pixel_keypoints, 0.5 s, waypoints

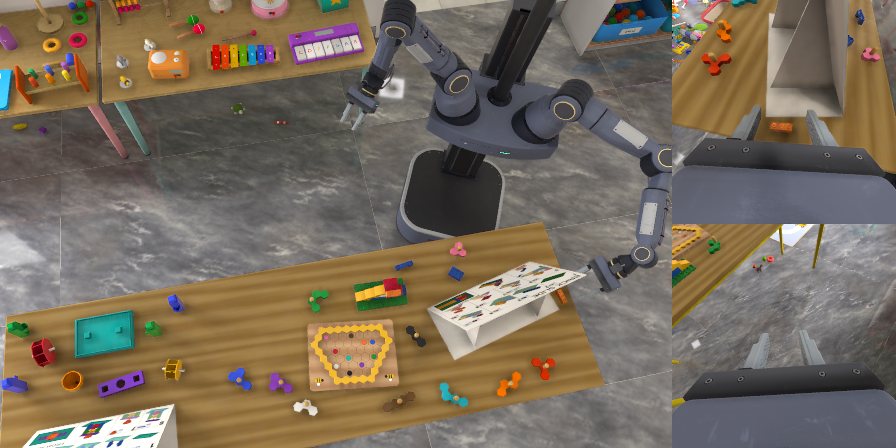R 48 -364 1952, -48 79 38, -77 -59 24, 42. L 801 209 1800, -74 48 46, -33 -87 37, 64. Base. Camera 2579, 2 -41 -91

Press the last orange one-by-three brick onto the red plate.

R529305500 L766575525726581524737616525 B500500500
